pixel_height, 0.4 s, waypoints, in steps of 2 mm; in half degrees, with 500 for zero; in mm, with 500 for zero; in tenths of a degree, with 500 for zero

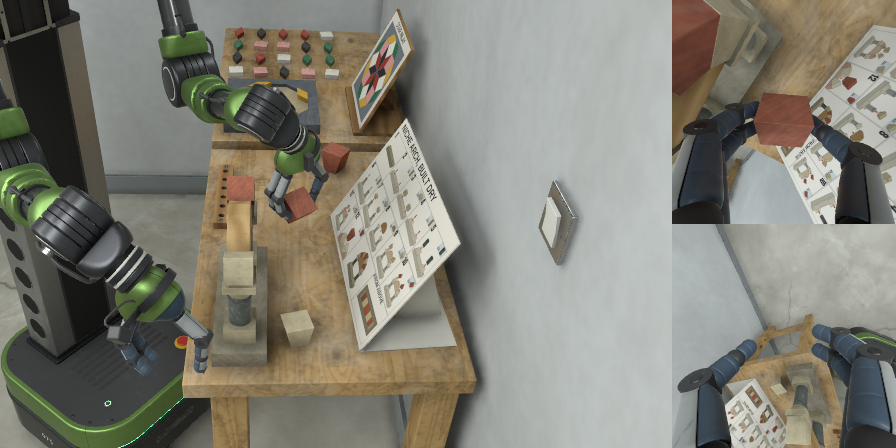R -174 755 634, 20 97 -10, -95 22 20, 61, tips 0 -39 145, 12 38 146, -12 38 146. L -20 798 1066, 4 100 3, 80 -5 60, 45, tips 0 31 145, 12 -31 146, -12 -31 146. Base. Camera 1772, 4 62 78, 100 -7 0

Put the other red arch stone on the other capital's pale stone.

R172361508500500500501t500500500i500500500m500500500 L271206525523548518485t500486496i500513497m500513497 B500500500
